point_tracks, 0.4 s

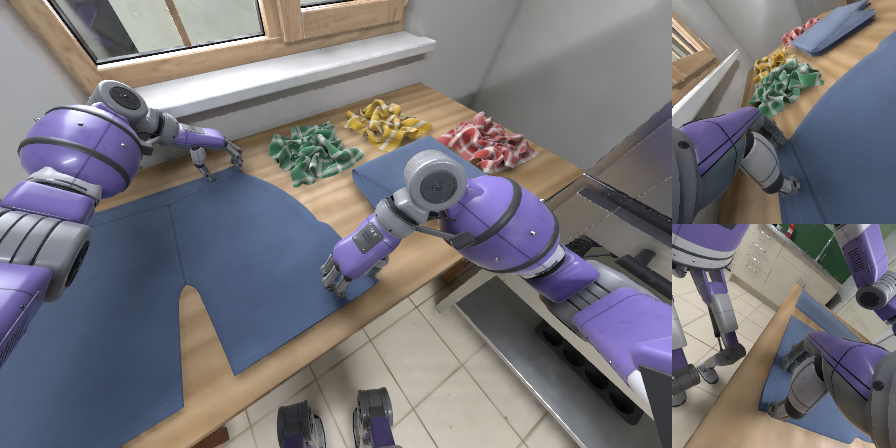R 37 106 414, -3 59 80, -88 37 -31, 54, tips 15 12 124, 21 81 126, 4 82 125, -12 79 122. L -291 -138 587, 3 56 83, -81 50 -31, 53, tips 15 -13 125, 21 -80 125, 4 -81 125, -13 -79 122. Base. Head -9 54. Camera 1214, 0 -58 -81
0: (363.8, 247.3, 0.318)
1: (371.5, 271.4, 0.426)
2: (337.7, 289.3, 0.403)
3: (0.015, 0.012, 0.124)
4: (0.021, 0.081, 0.126)
5: (0.004, 0.082, 0.125)
6: (-0.012, 0.079, 0.122)
10: (199.5, 128.6, 0.487)
11: (210.3, 176.4, 0.575)
12: (237.1, 164.5, 0.598)
13: (0.015, -0.013, 0.125)
14: (0.021, -0.080, 0.125)
15: (0.004, -0.081, 0.125)
16: (-0.013, -0.079, 0.122)
base: (0.000, 0.000, 0.000)
head: (-0.148, 0.950)

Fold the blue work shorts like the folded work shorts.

0: (361.0, 249.0, 0.319)
1: (359.2, 278.3, 0.420)
2: (345.9, 285.3, 0.411)
3: (0.017, 0.041, 0.119)
4: (0.021, 0.063, 0.123)
5: (0.004, 0.069, 0.123)
6: (-0.012, 0.071, 0.122)
10: (197.7, 131.0, 0.490)
11: (217.3, 174.5, 0.584)
12: (227.8, 169.8, 0.593)
13: (0.017, -0.041, 0.119)
14: (0.021, -0.062, 0.122)
15: (0.004, -0.070, 0.123)
16: (-0.013, -0.071, 0.122)
head: (-0.150, 0.948)
